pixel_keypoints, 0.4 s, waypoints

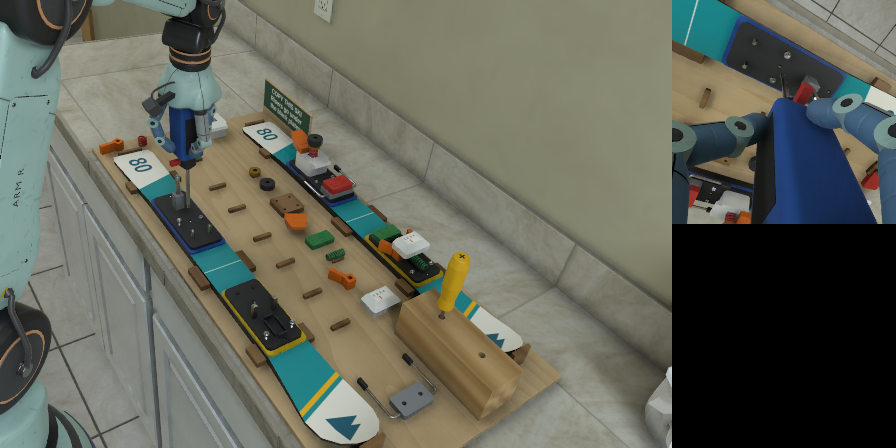R -240 -129 1000, -17 73 66, -56 -62 55, 34, tips 0 -19 143, 27 10 145, -24 14 145. Base. Camera 750, 13 -77 -62

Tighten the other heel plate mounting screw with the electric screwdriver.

R344295492347401497340381489t501519489i446486455m549480457 B500500500
